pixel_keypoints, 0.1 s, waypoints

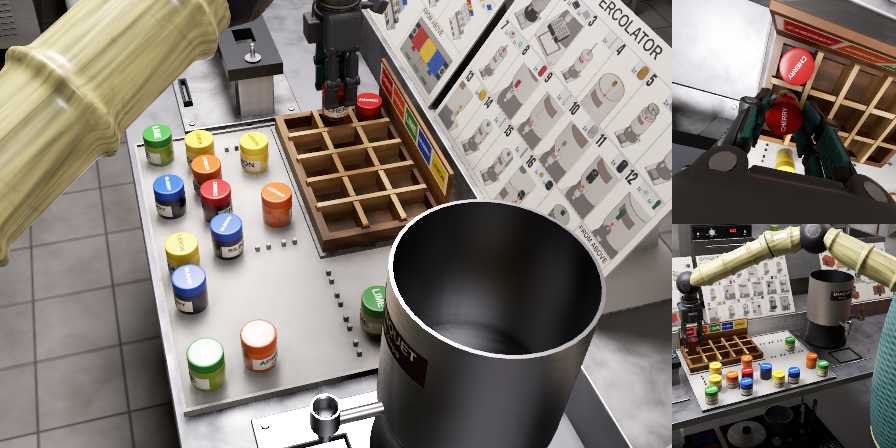R 0 -214 1289, -2 72 70, 28 67 -69, 42. Camera 842, 2 -72 -69

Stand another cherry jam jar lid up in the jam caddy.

R500206507494292503504320509
